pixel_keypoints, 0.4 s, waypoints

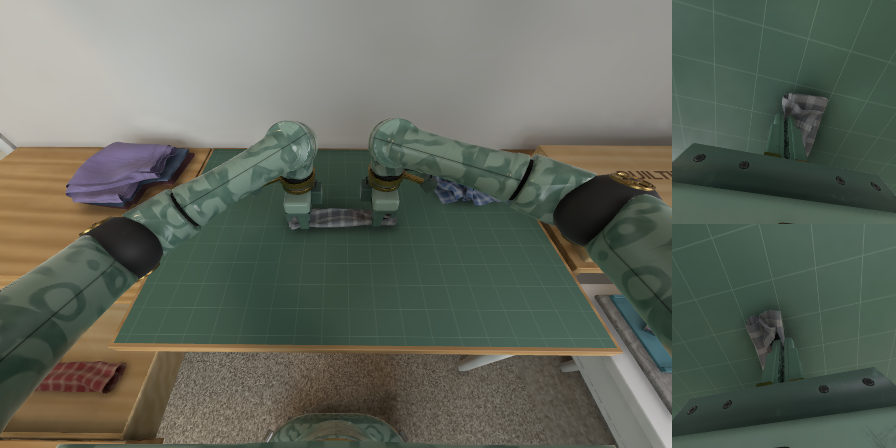R 95 -11 591, 0 61 79, -1 79 -61, 4. L -74 -5 588, 0 62 79, 1 -79 62, 3. Base. Head 0 52. Camera 1282, 0 -62 -78

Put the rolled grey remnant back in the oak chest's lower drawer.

R549418442541477448541485455 L459423442466481448466488455 B500500500 E500500
